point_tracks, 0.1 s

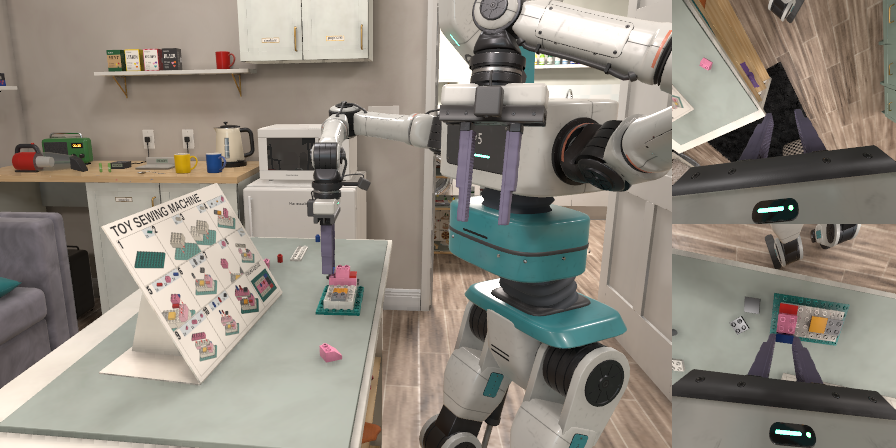R -17 99 1282, 1 97 24, -11 24 -96, 31. L 194 -13 717, -7 100 6, 90 9 -42, 41. Base. Camera 1303, -2 -97 -24
0: (326.7, 215.4, 1.254)
1: (328.9, 261.8, 1.307)
2: (326.2, 268.6, 1.258)
10: (490.9, 121.2, 0.709)
11: (506.5, 215.3, 0.704)
12: (459.2, 211.2, 0.730)
base: (0.000, 0.000, 0.000)

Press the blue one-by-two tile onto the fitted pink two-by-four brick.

0: (328.0, 216.3, 1.254)
1: (330.0, 263.3, 1.302)
2: (327.9, 268.8, 1.263)
10: (490.9, 121.2, 0.709)
11: (506.5, 215.2, 0.704)
12: (459.2, 211.2, 0.730)
